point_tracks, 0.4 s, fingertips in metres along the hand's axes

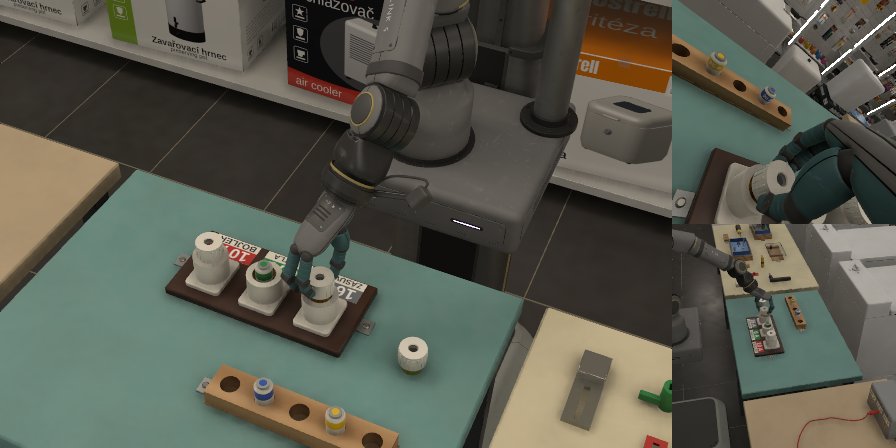R -19 68 1152, 0 72 69, -78 43 -45, 26, tips 12 19 105, 18 58 105, 4 58 105. Base. Camera 1775, 0 -72 -69
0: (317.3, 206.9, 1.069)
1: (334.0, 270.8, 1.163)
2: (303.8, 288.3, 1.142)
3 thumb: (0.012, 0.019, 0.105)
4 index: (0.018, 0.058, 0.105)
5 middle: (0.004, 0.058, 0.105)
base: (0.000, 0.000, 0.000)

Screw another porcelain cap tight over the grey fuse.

0: (317.3, 206.8, 1.071)
1: (330.4, 282.1, 1.151)
2: (305.7, 277.0, 1.156)
3 thumb: (0.017, 0.041, 0.097)
4 index: (0.017, 0.044, 0.101)
5 middle: (0.004, 0.049, 0.103)
